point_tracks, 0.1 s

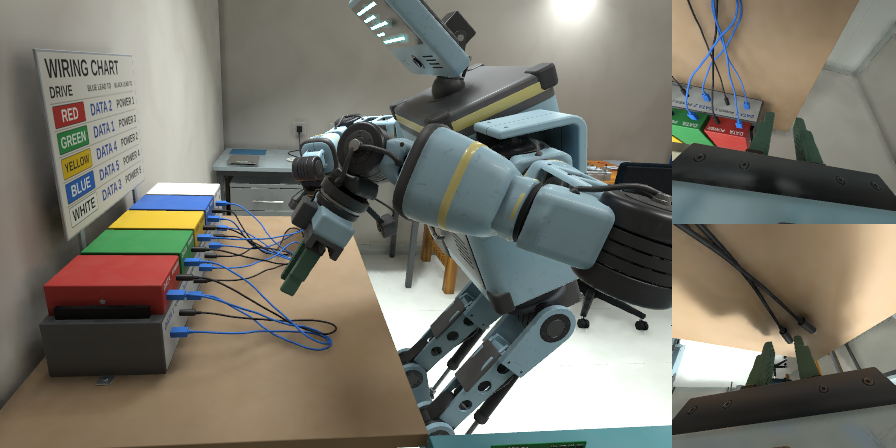R -20 -10 1376, 29 71 64, -74 -26 62, 28. L -64 78 618, -53 82 23, 10 33 -94, 28. Base. Camera 1288, 5 -94 -34
0: (316.5, 191.0, 1.299)
1: (334.2, 221.8, 1.361)
2: (323.2, 217.9, 1.391)
10: (334.6, 208.5, 0.590)
11: (289.7, 286.4, 0.595)
12: (289.5, 271.1, 0.640)
base: (0.000, 0.000, 0.000)

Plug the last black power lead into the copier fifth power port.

0: (316.8, 191.7, 1.301)
1: (334.3, 222.4, 1.364)
2: (323.2, 218.6, 1.393)
10: (334.5, 208.8, 0.590)
11: (289.6, 286.6, 0.595)
12: (289.4, 271.3, 0.640)
